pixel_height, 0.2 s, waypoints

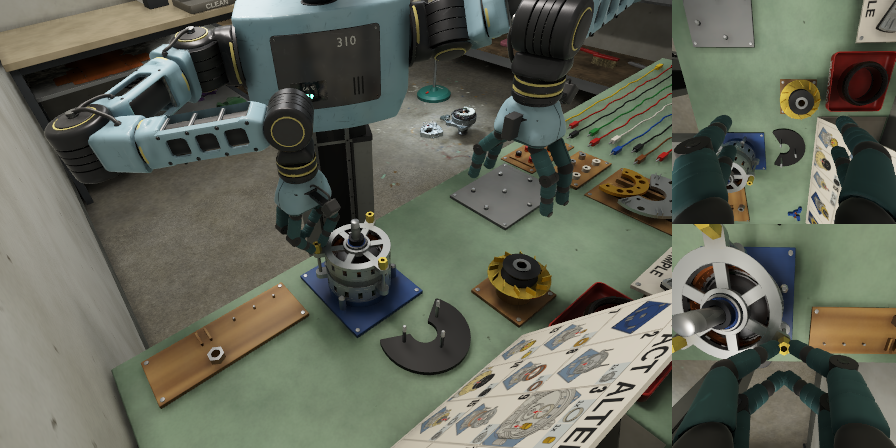R -87 491 542, 0 100 1, -80 0 -61, 5, tips 19 -11 129, 19 11 130, -19 4 128, -19 -4 128. L 233 392 524, 0 100 0, 59 0 -81, 108, tips 19 62 132, 19 -62 131, -19 -62 131, -19 63 131. Base. Camera 611, -6 65 76, 100 9 0

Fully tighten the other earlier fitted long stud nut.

R314235121500560500495t500533475i500453453m500460458r500540459 L516182220500501500499t500500500i500500500m500499501r500500500 B500500500
